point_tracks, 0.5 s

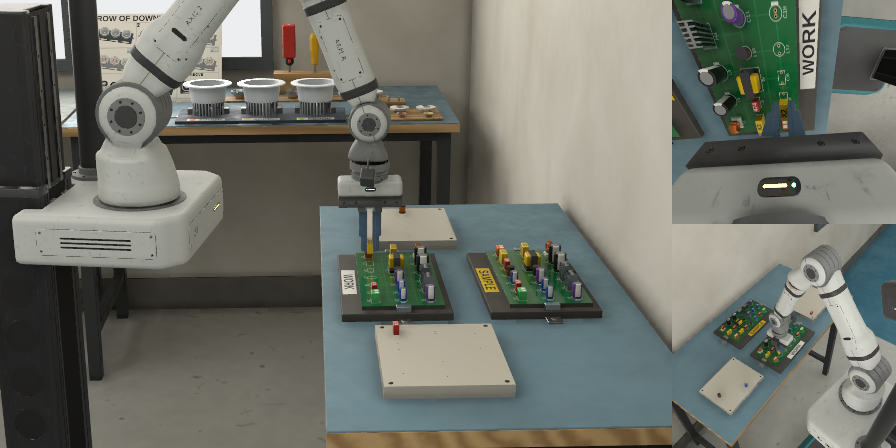R 60 35 1994, 1 96 29, -100 1 -2, 10. Base. Camera 680, -1 -96 -29
0: (368.8, 177.3, 1.959)
1: (377.1, 242.5, 1.995)
2: (360.4, 242.7, 1.994)
base: (0.000, 0.000, 0.000)

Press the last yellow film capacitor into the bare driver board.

0: (368.8, 184.6, 1.963)
1: (374.5, 249.5, 1.999)
2: (363.3, 249.7, 1.998)
